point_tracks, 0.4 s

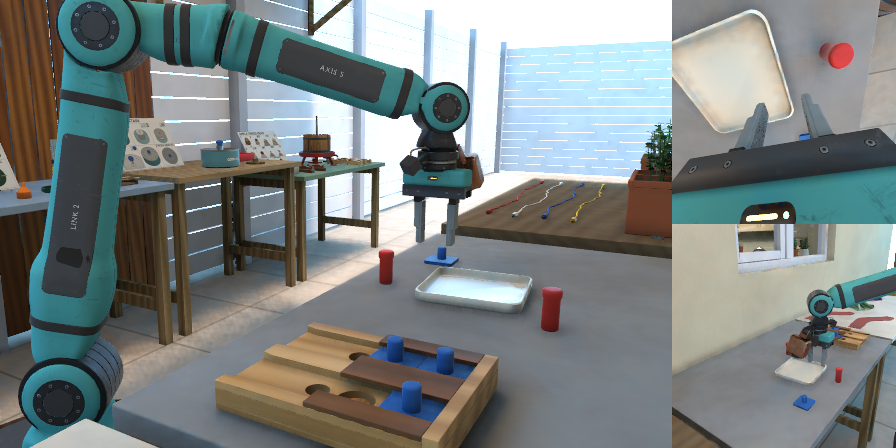R 175 23 1012, 0 98 19, -88 -9 47, 44. Camera 304, 0 -98 -19
0: (436.6, 168.1, 0.989)
1: (451.9, 237.8, 0.997)
2: (417.0, 234.1, 1.027)

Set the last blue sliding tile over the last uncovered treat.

0: (443.1, 165.3, 1.105)
1: (456.7, 227.8, 1.113)
2: (425.1, 224.7, 1.142)
